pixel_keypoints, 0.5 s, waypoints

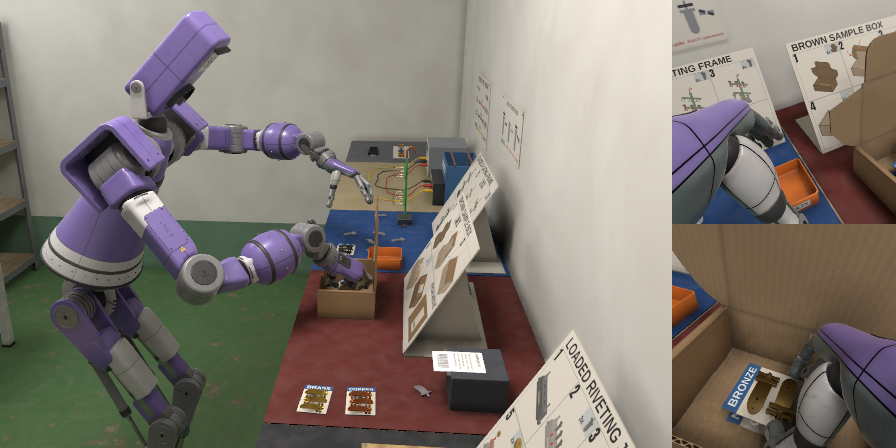R 34 170 1747, -1 72 70, 99 8 -7, 33, tips 17 13 111, 16 78 109, 6 45 63, -10 43 56. L 38 -66 1950, 8 99 -11, -97 10 22, 96, tips 15 12 123, 21 -106 124, 4 -106 125, -13 -107 122. Base. Camera 1586, 0 -94 -33

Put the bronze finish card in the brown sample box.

R513559504505604503519606504t500514497i502488496m500500501r500500500 L508406500493469500531462500t500500500i500500500m500500500 B500500500
